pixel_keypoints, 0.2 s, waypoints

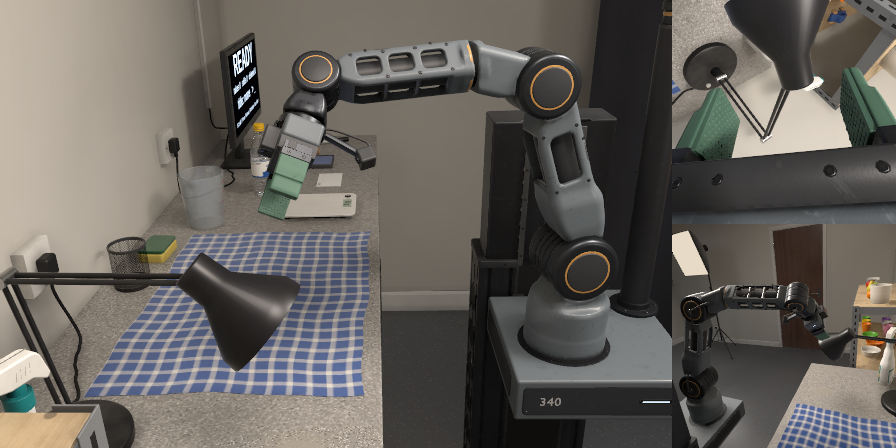R -77 -35 866, -26 90 -34, 26 -28 -93, 84. Camera 652, -4 -92 -39

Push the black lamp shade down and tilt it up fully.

done
